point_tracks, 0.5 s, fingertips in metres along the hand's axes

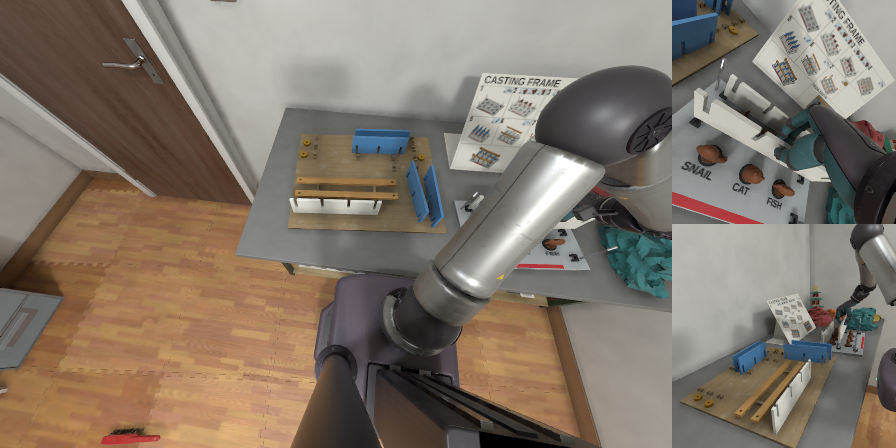R 580 -22 624, 3 45 89, 3 -89 45, 3, tips 15 37 124, 23 55 126, 6 55 126, -10 43 55, -22 42 51. Base. Camera 672, 0 -44 -90
0: (584.7, 190.2, 0.517)
1: (544.7, 218.8, 0.619)
2: (541.5, 211.5, 0.629)
3 thumb: (0.015, 0.037, 0.124)
4 index: (0.023, 0.055, 0.126)
5 middle: (0.006, 0.055, 0.126)
6 ring: (-0.010, 0.043, 0.055)
7 little: (-0.022, 0.042, 0.051)
base: (0.000, 0.000, 0.000)

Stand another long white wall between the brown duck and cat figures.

0: (580.1, 194.8, 0.530)
1: (541.8, 221.6, 0.632)
2: (539.1, 215.2, 0.642)
3 thumb: (0.016, 0.050, 0.120)
4 index: (0.023, 0.047, 0.123)
5 middle: (0.006, 0.048, 0.122)
6 ring: (-0.010, 0.044, 0.055)
7 little: (-0.021, 0.041, 0.051)
base: (0.000, 0.000, 0.001)
